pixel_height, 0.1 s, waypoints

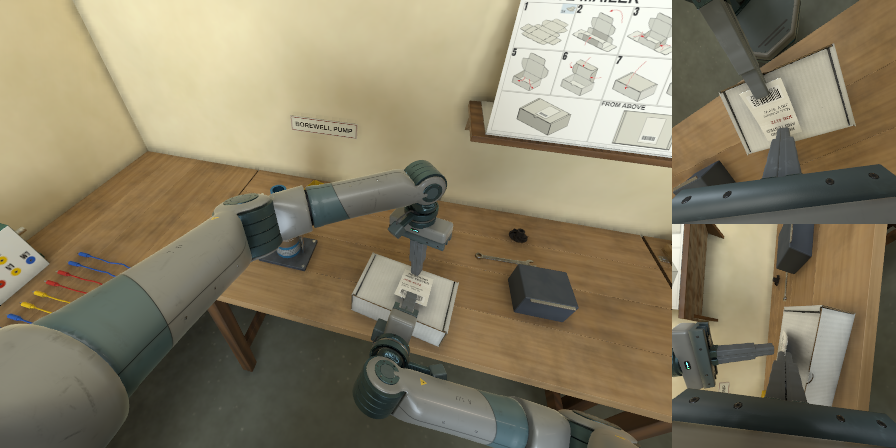R 172 619 371, 41 38 83, -16 93 -34, 0. L 202 616 455, 13 99 -7, -79 14 60, 0. Base. Camera 728, 0 71 71, 100 0 0

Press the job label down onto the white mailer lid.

R409300101500500500500 L419272101500500500500 B500500500
